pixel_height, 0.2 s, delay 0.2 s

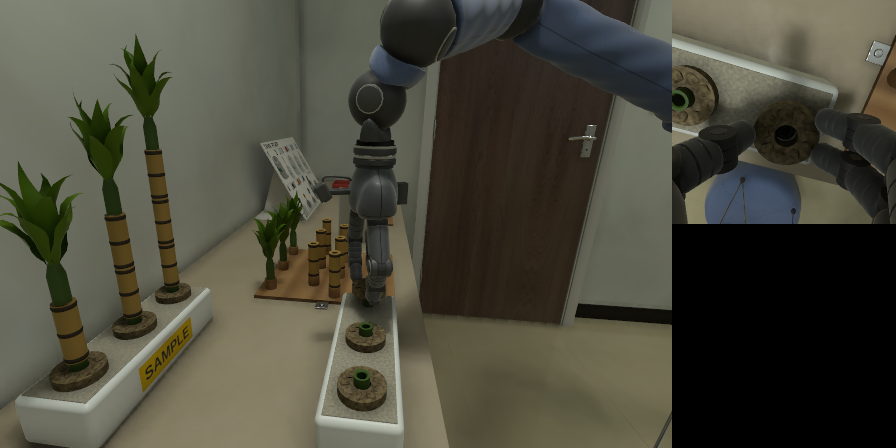R 55 240 486, 0 100 0, -9 0 100, 45, tips 0 -34 176, 15 33 178, -15 33 177. Base. Camera 344, 0 29 96, 100 -1 0

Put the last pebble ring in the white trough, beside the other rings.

R368281101500500500485t500512497i500491498m500492498 B500500500
